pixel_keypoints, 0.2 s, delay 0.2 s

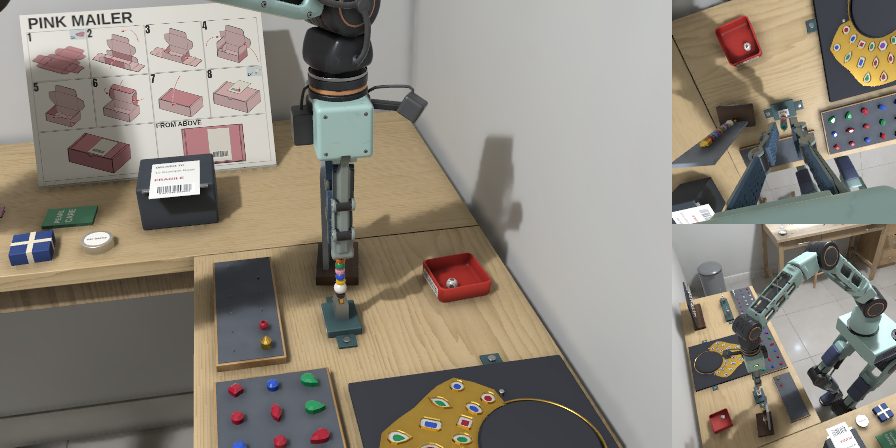R 5 13 855, 1 86 52, 16 51 -85, 22. Base. Camera 594, -2 -85 -52

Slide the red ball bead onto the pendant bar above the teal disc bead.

R502366493500492491505516496 B500500500
